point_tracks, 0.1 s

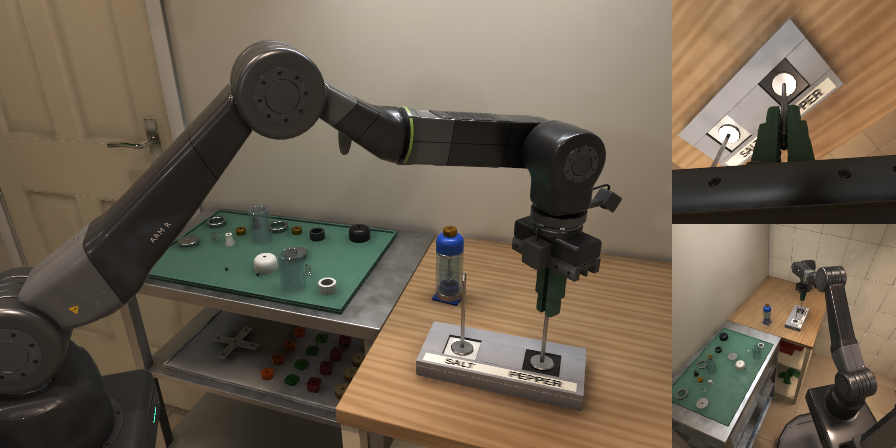R 304 116 811, 7 90 43, 47 35 -81, 5. Base. Camera 603, -7 -90 -43
0: (555.6, 228.4, 0.760)
1: (540.8, 299.7, 0.822)
2: (554.5, 307.9, 0.801)
base: (0.000, 0.000, 0.000)

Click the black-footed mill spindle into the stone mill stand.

0: (554.4, 233.0, 0.764)
1: (541.1, 304.4, 0.823)
2: (552.0, 311.0, 0.807)
